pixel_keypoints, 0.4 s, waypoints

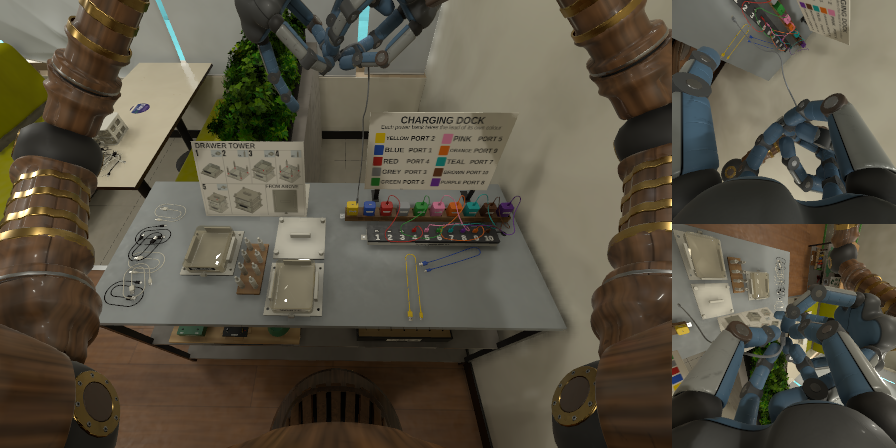R 10 -301 458, -75 44 50, -51 -86 -1, 25, tips 0 -21 179, 23 0 179, 1 24 180, -20 0 179. L -7 -289 474, 71 41 57, 2 -82 57, 9, tips 0 14 163, 115 0 177, 0 -15 163, -116 0 177. Base. Head 0 54. Camera 887, 0 -58 -81

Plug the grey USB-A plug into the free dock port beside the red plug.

R565151502508249501501231502t500502499i491500499m499490499r508500500 L439168499495253494495261505t500493495i501500500m500511492r500500499 B500500500 E500500
